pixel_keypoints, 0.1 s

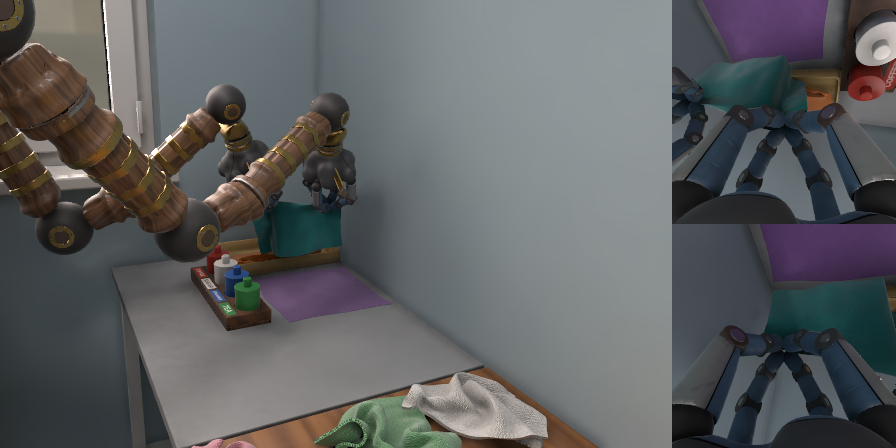R -19 -52 1427, -2 65 76, -88 -38 30, 8, tips 0 -15 175, 13 -2 174, -1 12 174, -12 0 173. L -177 -45 1380, 17 71 68, -43 68 -60, 6, tips 0 14 175, 13 2 175, -1 -11 174, -12 0 176. Base. Camera 1341, 3 -95 -30

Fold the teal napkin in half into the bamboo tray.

R488412516491464517484460515t500501499i496502497m501496497r503500497 L409411510421472512424464509t500497498i492498496m501506497r508500496 B500500500
